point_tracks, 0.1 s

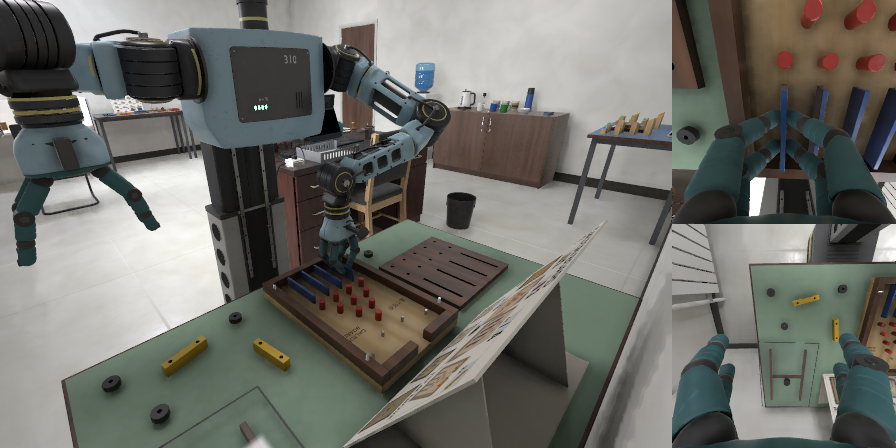R -313 10 425, 2 91 41, 74 -29 61, 112, tips 19 -66 131, 19 66 131, -19 66 131, -19 -66 131. L 9 101 821, 4 91 41, -72 31 -62, 0, tips 18 8 131, 19 -9 131, -19 -9 131, -19 7 131. Base. Camera 1256, -2 -91 -41
0: (56.5, 135.3, 0.375)
1: (23.4, 248.1, 0.385)
2: (146.5, 216.5, 0.465)
3: (0.019, -0.066, 0.131)
4: (0.019, 0.066, 0.131)
5: (-0.019, 0.066, 0.131)
6: (-0.019, -0.066, 0.131)
10: (336.6, 219.5, 0.771)
11: (335.6, 265.4, 0.814)
12: (341.4, 262.2, 0.827)
13: (0.018, 0.008, 0.131)
14: (0.019, -0.009, 0.131)
15: (-0.019, -0.009, 0.131)
16: (-0.019, 0.007, 0.131)
base: (0.000, 0.000, 0.000)

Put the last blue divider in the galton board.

0: (56.7, 135.2, 0.375)
1: (23.5, 248.0, 0.385)
2: (146.5, 216.5, 0.465)
10: (336.4, 222.8, 0.774)
11: (335.4, 268.2, 0.818)
12: (341.2, 265.1, 0.830)
13: (0.018, -0.005, 0.125)
14: (0.019, 0.012, 0.121)
15: (-0.019, 0.008, 0.123)
16: (-0.019, -0.012, 0.122)
